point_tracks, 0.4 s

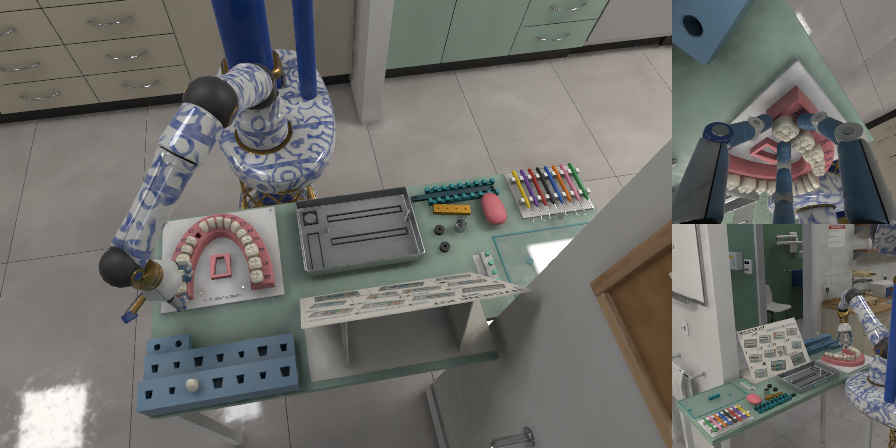R -356 145 1033, 7 28 96, -45 -85 28, 33, tips 0 -24 147, 22 13 146, -21 12 147. Base. Camera 1030, 0 -50 -87
0: (155.1, 277.9, 0.918)
1: (182.8, 297.1, 1.026)
2: (174.4, 276.3, 1.041)
3: (0.000, -0.024, 0.147)
4: (0.022, 0.013, 0.146)
5: (-0.021, 0.012, 0.147)
base: (0.000, 0.000, 0.000)

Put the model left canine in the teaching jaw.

0: (150.1, 273.4, 0.866)
1: (179.7, 295.9, 0.972)
2: (166.3, 276.9, 0.986)
4: (0.022, 0.012, 0.146)
